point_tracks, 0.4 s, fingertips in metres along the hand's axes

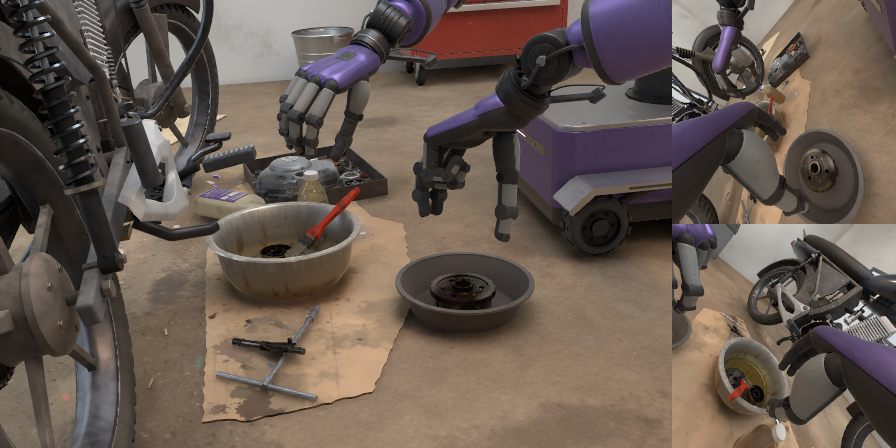R -28 -163 1636, -26 94 19, -60 0 -80, 73, tips 26 32 218, 36 132 219, 7 132 219, -22 133 213, -49 136 191. L 238 -16 1383, -11 96 24, 61 26 -75, 150, tips 26 6 217, 41 -170 219, 11 -171 219, -17 -70 115, -37 -68 104. Camera 701, -6 -93 -37
0: (336.6, 93.9, 1.613)
1: (334.9, 149.7, 1.674)
2: (308.5, 146.1, 1.599)
3 thumb: (0.026, 0.032, 0.218)
4 index: (0.036, 0.132, 0.219)
5 middle: (0.007, 0.132, 0.219)
6 ring: (-0.022, 0.133, 0.213)
7 little: (-0.049, 0.136, 0.191)
10: (474.8, 149.8, 1.354)
11: (500.7, 226.6, 1.319)
12: (431.6, 203.3, 1.446)
13 thumb: (0.026, 0.006, 0.217)
14 index: (0.041, -0.170, 0.219)
15 middle: (0.011, -0.171, 0.219)
16 ring: (-0.017, -0.070, 0.115)
17 little: (-0.037, -0.068, 0.104)

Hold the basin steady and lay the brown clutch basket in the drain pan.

0: (333.3, 88.1, 1.604)
1: (331.4, 144.6, 1.664)
2: (305.0, 140.5, 1.589)
6 ring: (-0.022, 0.132, 0.213)
7 little: (-0.048, 0.135, 0.191)
10: (474.7, 149.2, 1.353)
11: (501.0, 225.9, 1.319)
12: (431.9, 202.9, 1.446)
15 middle: (0.011, -0.170, 0.219)
16 ring: (-0.017, -0.070, 0.116)
17 little: (-0.036, -0.068, 0.104)
